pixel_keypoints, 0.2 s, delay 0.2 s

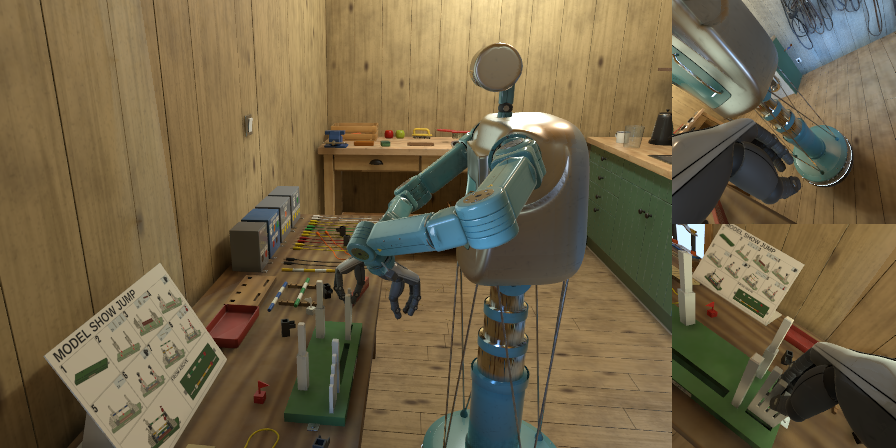R 36 204 1388, -2 100 6, -100 -2 9, 3, tips 14 37 124, 21 55 125, 4 54 125. L 161 207 1209, 2 95 30, -80 19 -57, 19, tips 15 -30 124, 21 -64 126, 4 -64 126. Base. Camera 725, -1 -95 -30

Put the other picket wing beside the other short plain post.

R513547500515611501510612500t501518494i499489495m500494497 L567559500561631502571626498t500501500i500500500m500500500 B500500500
